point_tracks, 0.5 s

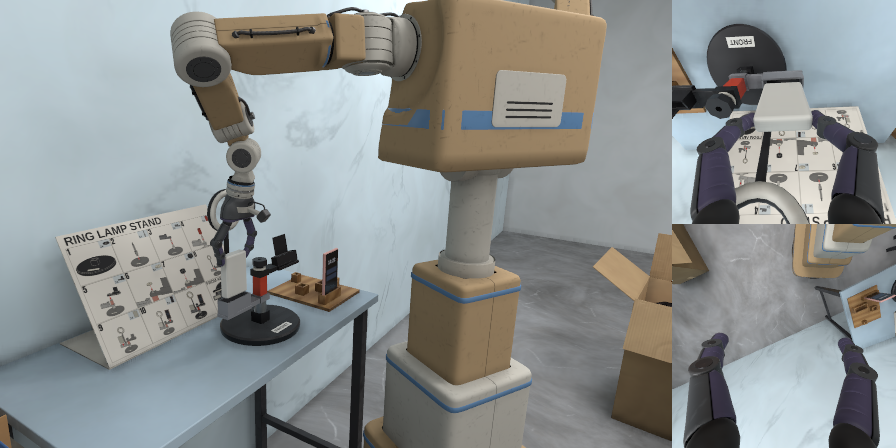R 440 -414 1440, -3 97 25, -88 9 -47, 126, tips 0 -74 146, 0 74 147. L -233 73 1067, -17 93 33, -53 20 -82, 58, tips 0 36 145, 0 -38 146. Base. Camera 555, 3 -97 -25
0: (483.4, 45.8, 1.409)
1: (496.1, 88.5, 1.474)
2: (460.9, 86.5, 1.406)
3: (0.000, -0.074, 0.146)
4: (0.000, 0.074, 0.147)
10: (237.6, 205.5, 1.028)
11: (219.6, 259.8, 1.035)
12: (244.0, 251.1, 1.099)
13: (0.000, 0.036, 0.145)
14: (0.000, -0.038, 0.146)
base: (0.000, 0.000, 0.000)

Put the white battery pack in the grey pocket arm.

0: (483.5, 45.8, 1.409)
1: (496.2, 88.5, 1.474)
2: (461.0, 86.5, 1.406)
10: (237.8, 210.5, 1.031)
11: (222.2, 263.7, 1.044)
12: (242.0, 256.5, 1.096)
13: (0.000, -0.002, 0.131)
14: (0.000, 0.019, 0.118)
